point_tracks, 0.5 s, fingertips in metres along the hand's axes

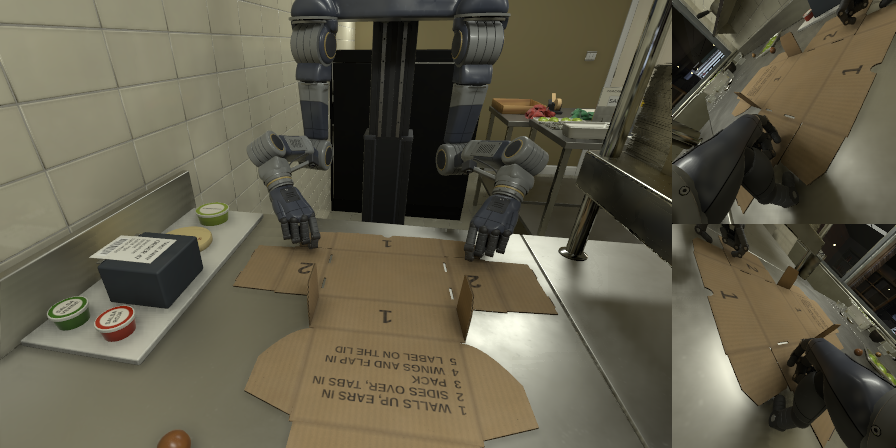R -70 50 775, 8 93 35, 53 26 -81, 30, tips 15 16 107, 16 78 107, 6 44 74, -10 40 66, -22 39 60. L 294 72 728, -9 93 37, 65 -23 73, 30, tips 15 -16 107, 16 -77 108, 6 -44 74, -10 -40 66, -22 -39 59. Base. Camera 404, 0 -89 -46
0: (297.4, 193.7, 0.733)
1: (298.8, 241.8, 0.795)
2: (308.9, 248.7, 0.755)
3 thumb: (0.015, 0.016, 0.107)
4 index: (0.016, 0.078, 0.107)
5 middle: (0.006, 0.044, 0.074)
6 ring: (-0.010, 0.040, 0.066)
7 little: (-0.022, 0.039, 0.060)
10: (488.5, 203.5, 0.684)
11: (478.3, 253.8, 0.746)
12: (470.0, 260.9, 0.710)
13 thumb: (0.015, -0.016, 0.107)
14 index: (0.016, -0.077, 0.108)
15 middle: (0.006, -0.044, 0.074)
16 ring: (-0.010, -0.040, 0.066)
17 little: (-0.022, -0.039, 0.059)
base: (0.000, 0.000, 0.000)

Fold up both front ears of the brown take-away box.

0: (302.1, 189.0, 0.726)
1: (303.1, 237.8, 0.788)
2: (313.3, 244.6, 0.748)
3 thumb: (0.017, 0.016, 0.107)
7 little: (-0.021, 0.039, 0.060)
10: (484.7, 197.8, 0.679)
11: (474.6, 249.0, 0.741)
12: (466.1, 255.8, 0.706)
13 thumb: (0.018, -0.016, 0.106)
14 index: (0.016, -0.078, 0.108)
15 middle: (0.006, -0.044, 0.075)
17 little: (-0.021, -0.039, 0.059)
